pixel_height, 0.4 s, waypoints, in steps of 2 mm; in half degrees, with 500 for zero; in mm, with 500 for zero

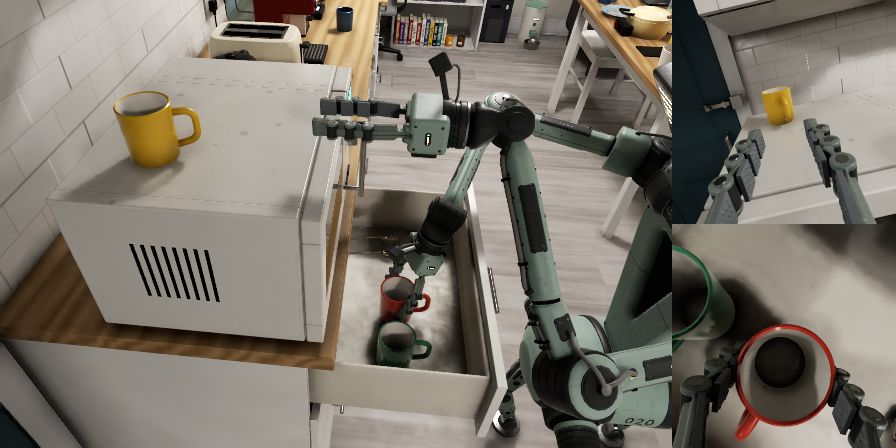R 144 852 708, -33 94 -9, -28 0 96, 74. L -5 343 609, -99 3 16, 16 0 99, 45. Camera 1631, 1 67 75, 100 -1 0

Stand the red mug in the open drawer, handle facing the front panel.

R396296390500500500490 L248107641500474503500
